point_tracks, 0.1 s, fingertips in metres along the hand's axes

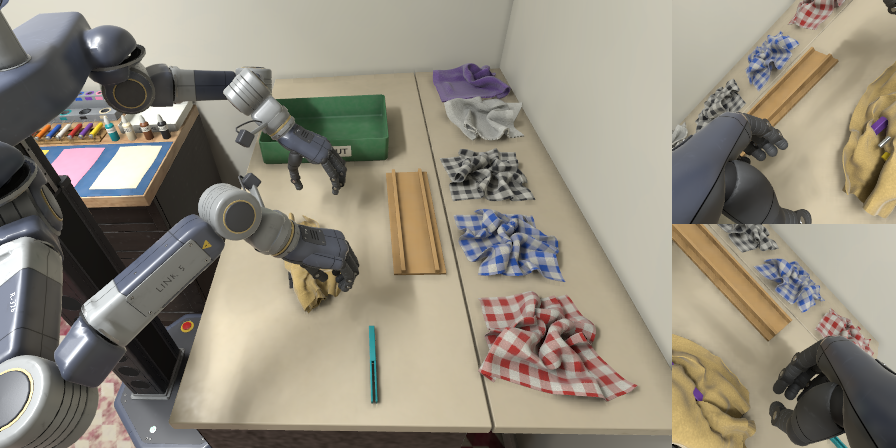R -13 88 719, 11 69 72, 97 -24 9, 9, tips 16 38 122, 21 61 124, 4 63 125, -13 64 122, -28 66 109. L -42 -82 896, 11 72 68, -96 -9 25, 68, tips 15 -7 124, 21 -90 126, 4 -90 125, -12 -92 122, -28 -88 109. Base. Camera 641, -7 -72 -70
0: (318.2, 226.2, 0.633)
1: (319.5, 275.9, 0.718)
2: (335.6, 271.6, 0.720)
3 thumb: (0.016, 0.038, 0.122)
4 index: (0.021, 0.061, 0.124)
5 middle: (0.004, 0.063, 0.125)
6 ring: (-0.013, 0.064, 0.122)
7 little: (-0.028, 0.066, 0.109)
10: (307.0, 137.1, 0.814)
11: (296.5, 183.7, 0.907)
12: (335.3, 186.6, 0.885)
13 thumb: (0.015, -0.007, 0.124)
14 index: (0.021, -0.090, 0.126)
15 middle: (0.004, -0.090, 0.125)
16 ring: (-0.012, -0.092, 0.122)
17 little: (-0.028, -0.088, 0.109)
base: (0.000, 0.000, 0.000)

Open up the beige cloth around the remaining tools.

0: (320.7, 227.4, 0.636)
1: (320.8, 275.9, 0.722)
2: (337.0, 271.4, 0.725)
3 thumb: (0.016, 0.035, 0.123)
4 index: (0.021, 0.062, 0.125)
5 middle: (0.004, 0.062, 0.125)
10: (306.1, 140.4, 0.813)
11: (299.7, 187.4, 0.902)
12: (329.3, 188.9, 0.888)
13 thumb: (0.015, -0.020, 0.124)
14 index: (0.021, -0.078, 0.126)
15 middle: (0.004, -0.078, 0.125)
16 ring: (-0.012, -0.081, 0.122)
17 little: (-0.028, -0.076, 0.109)
